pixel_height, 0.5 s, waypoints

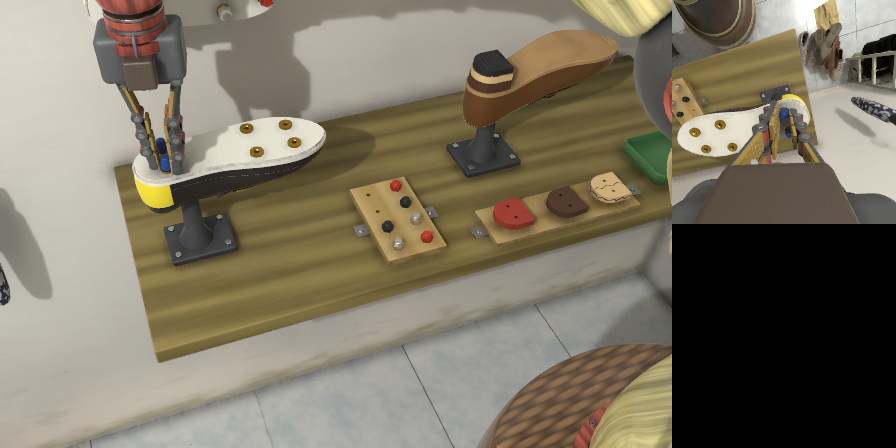R -209 595 686, 0 100 -1, -99 0 -12, 14. Camera 787, 1 72 69, 100 -1 0

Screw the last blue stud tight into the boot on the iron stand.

R163152192500560500497
